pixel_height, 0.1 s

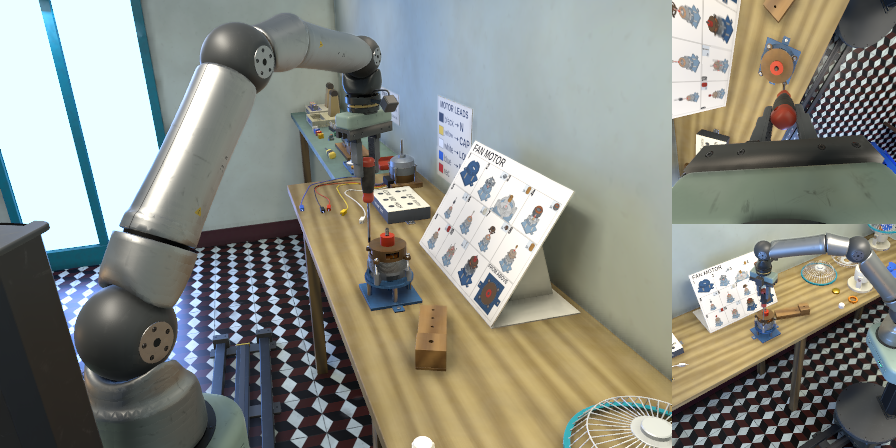R 41 326 1092, 0 100 0, -80 0 -60, 31. Base. Camera 610, -2 38 93, 100 7 0

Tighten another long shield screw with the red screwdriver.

R366168285500445500491
